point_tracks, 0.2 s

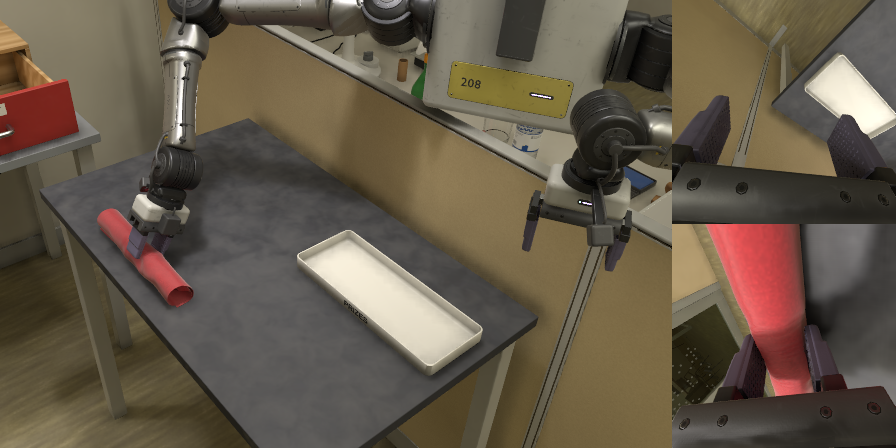R -366 49 1309, -41 87 27, 65 7 76, 39. L 306 28 889, -4 80 60, -94 -23 25, 94. Base. Camera 876, 4 -80 -60
0: (166.6, 193.1, 1.277)
1: (131.6, 247.5, 1.287)
2: (158.1, 248.9, 1.331)
10: (593.3, 167.2, 0.817)
11: (524.9, 234.3, 0.904)
12: (614.3, 255.5, 0.875)
base: (0.000, 0.000, 0.000)

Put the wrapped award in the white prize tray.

0: (166.8, 193.6, 1.278)
1: (135.4, 248.0, 1.293)
2: (154.2, 249.1, 1.325)
10: (593.3, 167.2, 0.817)
11: (524.9, 234.4, 0.904)
12: (614.3, 255.5, 0.875)
